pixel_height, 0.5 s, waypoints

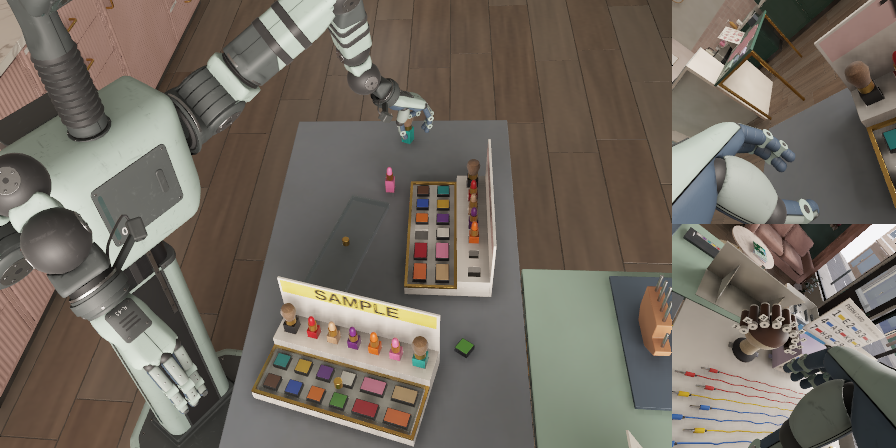R -266 671 419, 0 100 0, 75 0 -66, 81, tips 13 -10 103, 18 89 104, 3 90 105, -11 90 102. L 79 983 1204, 7 100 -3, -91 5 -40, 39, tips 12 -14 105, 20 -65 105, 6 -65 105, -8 -34 55. Base. Camera 1120, -8 72 69, 99 10 0

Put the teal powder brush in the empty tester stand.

R170368449500500500500 L405105112487432495500t500500500i500500500m500500500r500500500 B500500500
